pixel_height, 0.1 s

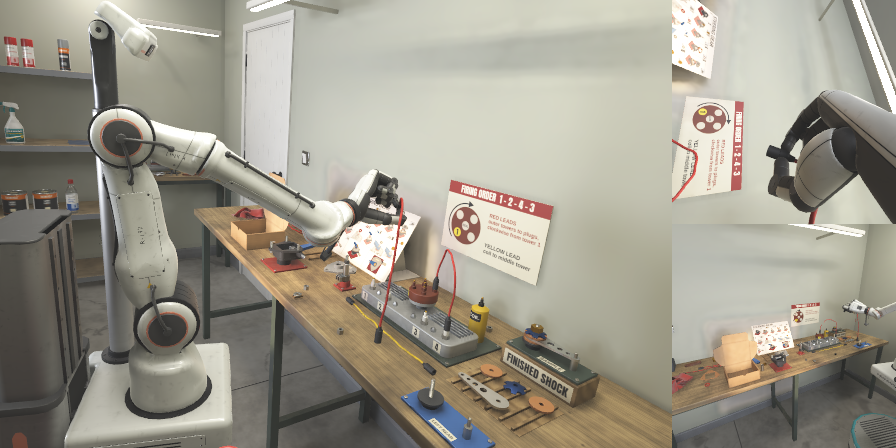R 196 255 1097, 93 18 32, -20 -49 85, 3, tips 25 49 155, 26 81 156, 9 64 89, -14 62 79, -31 60 72. Base. Camera 681, 2 27 96, 100 -8 0

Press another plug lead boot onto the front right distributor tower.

R411214410500500500497t501510496i501492496m500500500r500500499l501500500
